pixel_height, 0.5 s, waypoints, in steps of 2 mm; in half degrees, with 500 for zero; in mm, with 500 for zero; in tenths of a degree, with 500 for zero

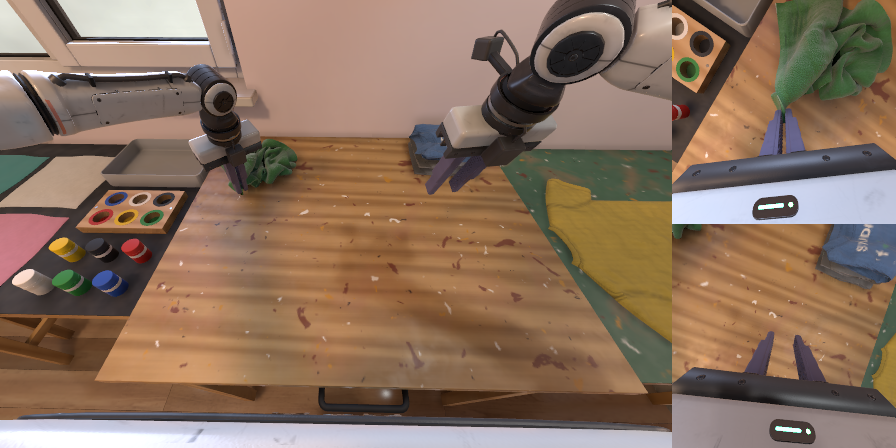R 202 305 346, -5 95 31, 99 1 15, 37. L -247 422 473, -16 97 18, 76 0 66, 6. Base. Camera 1303, 0 77 63, 100 0 0

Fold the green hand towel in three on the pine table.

L241190445498502499501 B500500500
